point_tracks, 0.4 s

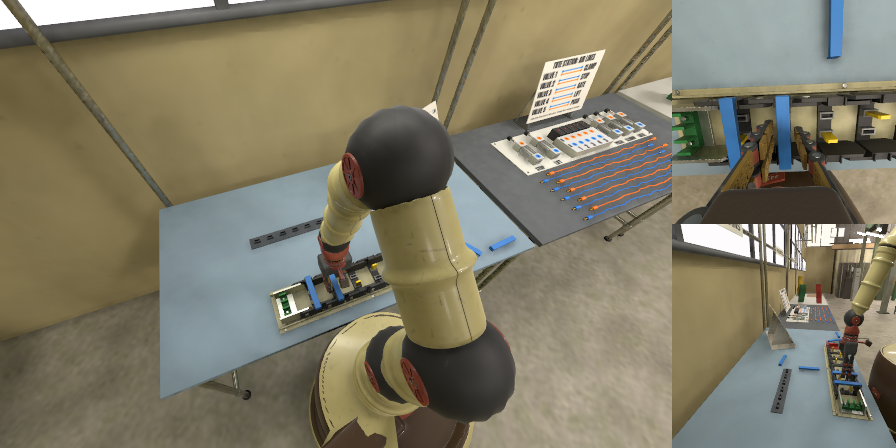R -3 198 901, 0 59 81, 93 -30 22, 33. Base. Camera 1732, 0 -59 -81
0: (333.9, 265.1, 0.804)
1: (326.7, 284.4, 0.895)
2: (341.3, 279.0, 0.906)
base: (0.000, 0.000, 0.000)

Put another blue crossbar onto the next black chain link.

0: (334.3, 254.1, 0.791)
1: (326.3, 275.1, 0.881)
2: (342.5, 269.2, 0.894)
